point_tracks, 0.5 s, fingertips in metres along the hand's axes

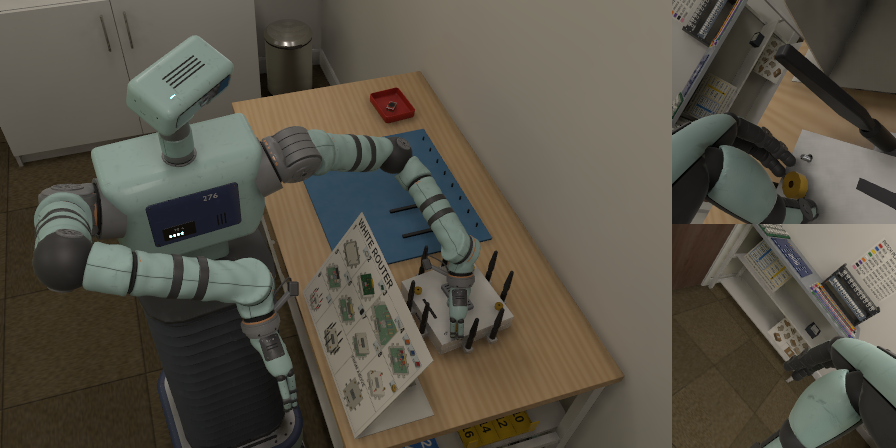R -97 280 1166, -2 67 74, 40 69 -61, 81, tips 13 -10 103, 18 89 104, 3 90 105. L 285 248 1590, 6 67 74, 1 -74 67, 33, tips 13 -16 105, 18 -62 105, 4 -62 105. Base. Camera 1405, 2 -67 -74
0: (277.7, 344.4, 1.077)
1: (270.9, 357.3, 1.197)
2: (290.7, 404.4, 1.136)
3 thumb: (0.013, -0.010, 0.103)
4 index: (0.018, 0.089, 0.104)
5 middle: (0.003, 0.090, 0.105)
10: (456.8, 296.4, 1.501)
11: (451.6, 316.1, 1.608)
12: (454.0, 334.7, 1.572)
13 thumb: (0.013, -0.016, 0.105)
14 index: (0.018, -0.062, 0.105)
15 middle: (0.004, -0.062, 0.105)
base: (0.000, 0.000, 0.000)

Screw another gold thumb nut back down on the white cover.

0: (277.7, 344.5, 1.077)
1: (270.9, 357.3, 1.197)
2: (290.7, 404.5, 1.136)
10: (456.9, 296.4, 1.501)
11: (452.0, 319.0, 1.602)
12: (453.6, 331.6, 1.578)
13 thumb: (0.013, -0.026, 0.105)
14 index: (0.018, -0.052, 0.106)
15 middle: (0.004, -0.054, 0.105)
